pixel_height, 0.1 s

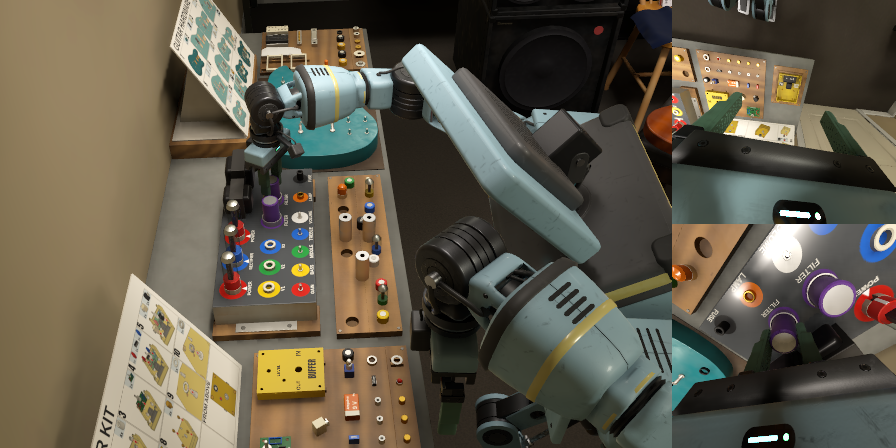R -163 983 1217, -1 100 0, -47 0 -88, 34. L 115 721 509, 0 100 0, -5 0 -100, 110. Base. Camera 1081, -1 67 74, 100 2 0

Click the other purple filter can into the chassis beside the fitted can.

R271190080500500498490 L440380360500500500500 B500500500
